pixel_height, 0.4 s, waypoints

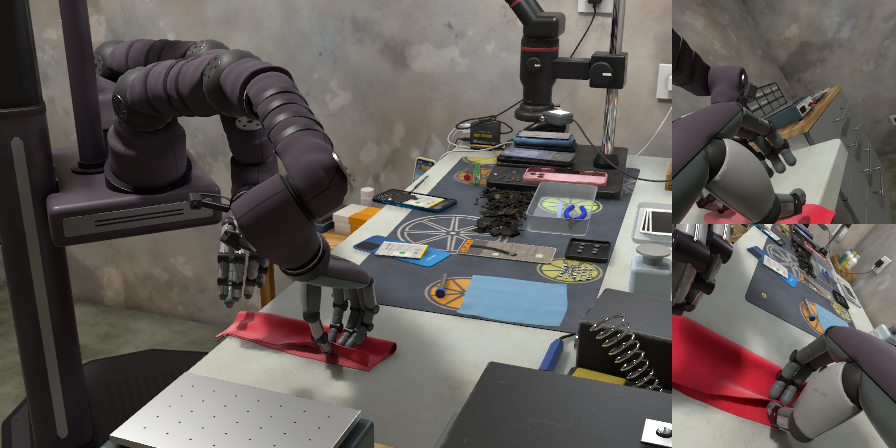R -23 546 1042, 2 100 5, 62 -5 78, 2, tips 15 34 139, 21 51 140, 4 51 140, -12 49 135, -27 52 121. L -166 508 1122, -9 77 -63, -11 62 78, 26, tips 15 -22 140, 21 -63 141, 4 -63 141, -13 -63 136, -27 -66 121. Camera 564, -1 34 94, 100 3 0

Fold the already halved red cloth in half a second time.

R327343018500500500521t500488500i500511500m500511500r500513500l500512500 L228293057499500499499t500500500i500500500m500500500r500500500l500500500
